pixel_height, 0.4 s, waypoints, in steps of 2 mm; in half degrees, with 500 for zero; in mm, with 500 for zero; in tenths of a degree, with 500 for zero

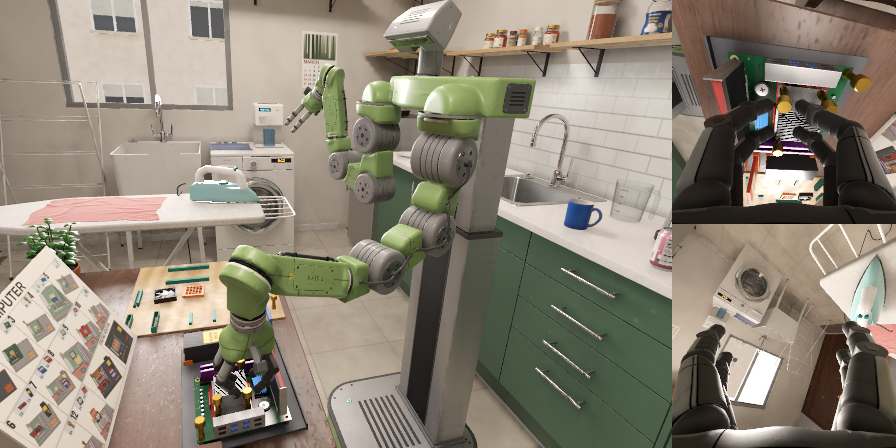R -128 150 1649, -45 62 64, -54 39 -75, 126, tips 18 -74 147, 18 74 147, -18 74 147, -18 -74 147. L -149 542 610, -10 98 16, -90 -2 -43, 23, tips 18 19 147, 18 -20 147, -18 -19 146, -18 19 146. Base. Camera 1381, 1 34 94, 100 -4 0

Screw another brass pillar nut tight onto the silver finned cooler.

R301117615t500500500m500500500r500500500 L244380419500500500490t500495500i500505500m500505500r500495500 B500500500
